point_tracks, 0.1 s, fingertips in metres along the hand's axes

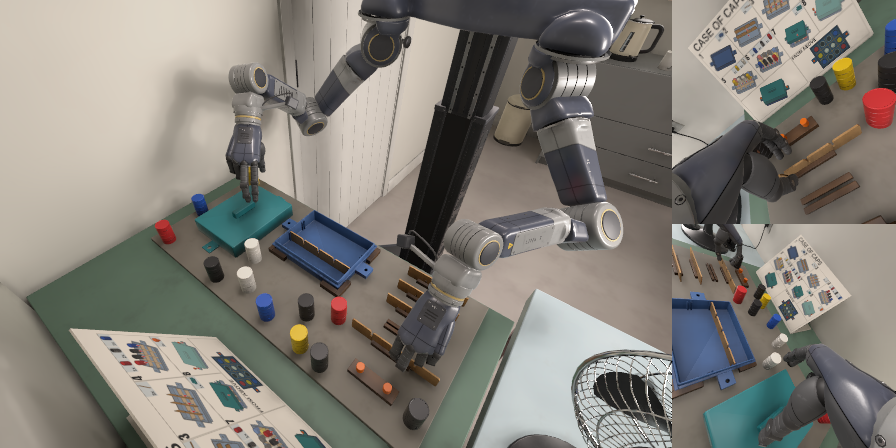R -196 -104 797, -2 71 70, -5 70 -71, 96, tips 15 -12 123, 23 106 124, 6 106 125, -10 40 66, -21 39 59. L 135 235 603, -2 72 70, 62 -54 57, 29, tips 15 -25 125, 24 -69 126, 6 -69 125, -10 -40 66, -21 -39 59. Base. Camera 656, 2 -72 -70
0: (248.3, 137.9, 0.713)
1: (261.3, 167.8, 0.839)
2: (250.7, 196.1, 0.756)
3 thumb: (0.015, -0.012, 0.123)
4 index: (0.023, 0.106, 0.124)
5 middle: (0.006, 0.106, 0.125)
6 ring: (-0.010, 0.040, 0.066)
7 little: (-0.021, 0.039, 0.059)
10: (419.5, 314.8, 0.520)
11: (412.9, 338.0, 0.617)
12: (400.0, 358.0, 0.589)
13 thumb: (0.015, -0.025, 0.125)
14 index: (0.024, -0.069, 0.126)
15 middle: (0.006, -0.069, 0.125)
16 ring: (-0.010, -0.040, 0.066)
17 little: (-0.021, -0.039, 0.059)
base: (0.000, 0.000, 0.000)

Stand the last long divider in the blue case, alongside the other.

6 ring: (-0.010, 0.040, 0.067)
10: (419.3, 315.9, 0.522)
11: (412.3, 339.4, 0.619)
12: (400.3, 358.2, 0.592)
13 thumb: (0.015, -0.028, 0.125)
14 index: (0.024, -0.065, 0.126)
15 middle: (0.006, -0.067, 0.125)
17 little: (-0.021, -0.040, 0.059)
